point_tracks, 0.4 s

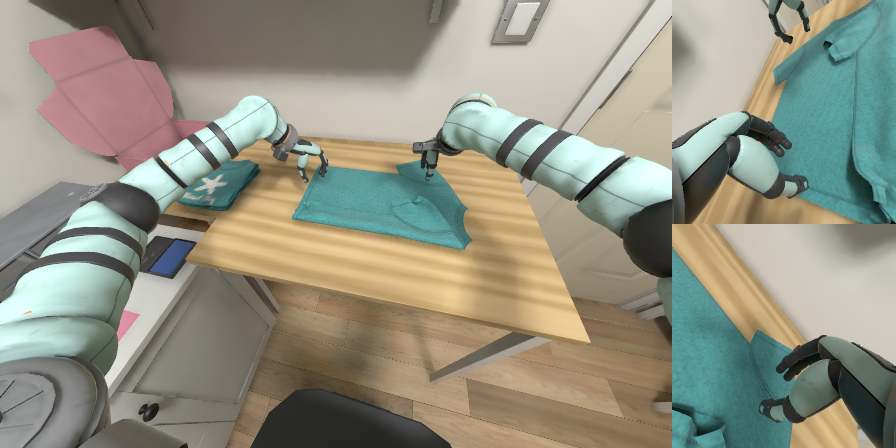R 240 -141 591, 4 64 77, 11 -77 63, 36, tips 13 15 105, 18 63 105, 3 64 105. L -60 -132 610, 5 69 73, -83 43 -35, 36, tips 12 -15 105, 18 -63 105, 3 -64 106. Base. Camera 442, -5 -65 -76
0: (440.2, 125.2, 0.499)
1: (427.4, 176.1, 0.574)
2: (424.3, 163.1, 0.609)
3: (0.013, 0.015, 0.105)
4: (0.018, 0.063, 0.105)
5: (0.003, 0.064, 0.105)
10: (306.7, 131.4, 0.523)
11: (304.1, 178.4, 0.601)
12: (321.7, 171.1, 0.620)
13: (0.012, -0.015, 0.105)
14: (0.018, -0.063, 0.105)
15: (0.003, -0.064, 0.106)
base: (0.000, 0.000, 0.000)

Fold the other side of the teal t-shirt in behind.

0: (441.5, 120.5, 0.493)
1: (428.3, 172.3, 0.569)
2: (425.5, 159.1, 0.603)
3: (0.012, 0.016, 0.105)
4: (0.018, 0.064, 0.105)
5: (0.003, 0.063, 0.105)
10: (306.2, 127.8, 0.514)
11: (304.0, 175.0, 0.596)
12: (321.2, 166.8, 0.616)
13: (0.013, -0.016, 0.105)
15: (0.003, -0.063, 0.106)
